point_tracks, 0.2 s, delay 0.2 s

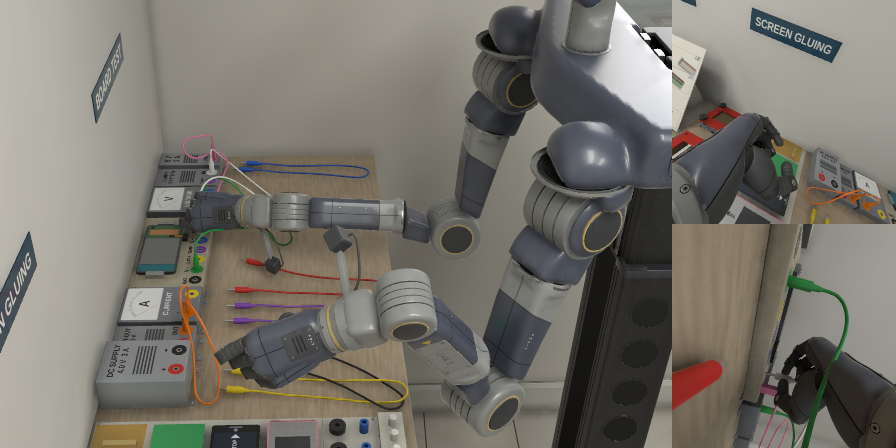R -269 -17 1743, -41 -12 90, -91 13 -40, 0, tips 17 36 106, 19 56 108, 7 45 63, -10 43 56, -22 42 51. L -120 152 1142, -52 15 84, 76 -35 54, 14, tips 17 -27 106, 17 -68 108, 6 -44 74, -10 -40 66, -21 -39 60. Base. Camera 999, 1 -84 -55
0: (216.0, 221.8, 1.634)
1: (203.0, 214.0, 1.747)
2: (193.2, 215.2, 1.739)
3: (0.017, 0.036, 0.106)
4: (0.019, 0.056, 0.108)
5: (0.007, 0.045, 0.063)
6: (-0.010, 0.043, 0.056)
7: (-0.022, 0.042, 0.051)
10: (286.9, 337.0, 1.042)
11: (253.1, 335.5, 1.151)
12: (231.3, 346.8, 1.133)
13: (0.017, -0.027, 0.106)
14: (0.017, -0.068, 0.108)
15: (0.006, -0.044, 0.074)
16: (-0.010, -0.040, 0.066)
17: (-0.021, -0.039, 0.060)
base: (0.000, 0.000, 0.000)

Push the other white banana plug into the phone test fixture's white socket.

0: (217.1, 224.5, 1.635)
1: (204.2, 216.6, 1.747)
2: (194.4, 217.9, 1.739)
3: (0.020, 0.047, 0.100)
4: (0.021, 0.045, 0.101)
6: (-0.011, 0.043, 0.056)
10: (286.5, 337.0, 1.042)
11: (252.8, 335.5, 1.152)
12: (231.0, 346.8, 1.133)
13: (0.016, -0.027, 0.107)
14: (0.018, -0.068, 0.108)
